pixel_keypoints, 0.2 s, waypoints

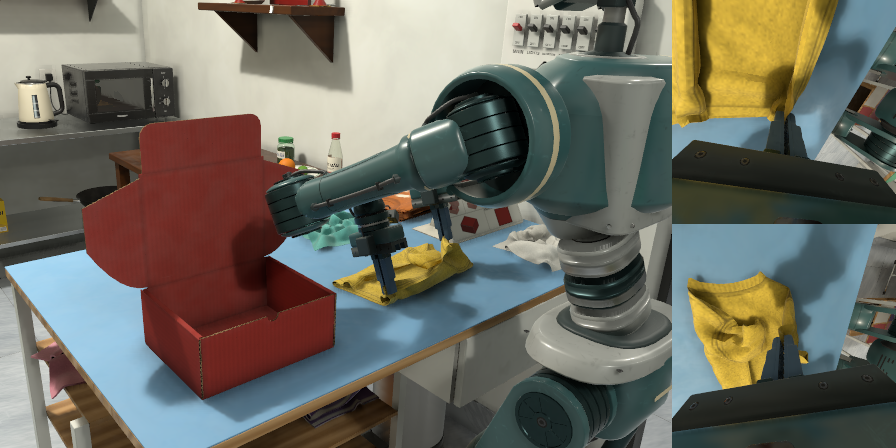R 248 25 1406, 22 97 7, 78 -14 -61, 3. L 106 127 1239, 24 97 6, 67 -12 -73, 3. Base. Camera 570, 3 -94 -33

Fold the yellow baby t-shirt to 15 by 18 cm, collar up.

R588442513598518509604516512 L533508506553593505546594501 B500500500
